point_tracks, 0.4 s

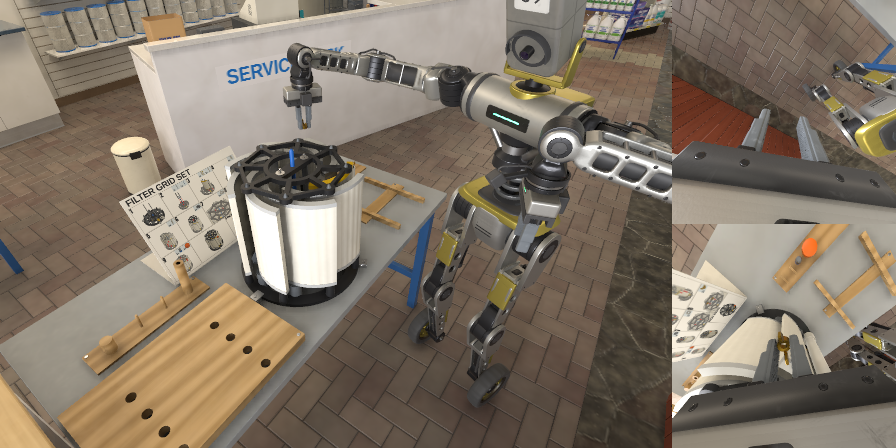R -102 -320 1236, 0 78 63, 93 -23 28, 17. L 361 27 745, 1 78 63, 29 -61 74, 39. Base. Camera 887, 0 -77 -63
0: (301.2, 86.0, 1.160)
1: (297.8, 124.3, 1.231)
2: (308.7, 122.5, 1.241)
10: (541.6, 184.8, 0.669)
11: (519.9, 227.4, 0.767)
12: (522.1, 246.6, 0.723)
base: (0.000, 0.000, 0.000)

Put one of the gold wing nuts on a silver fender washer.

0: (289.8, 81.9, 1.089)
1: (289.8, 122.5, 1.161)
2: (295.6, 121.0, 1.169)
10: (541.7, 185.1, 0.670)
11: (520.0, 227.6, 0.767)
12: (522.2, 246.8, 0.724)
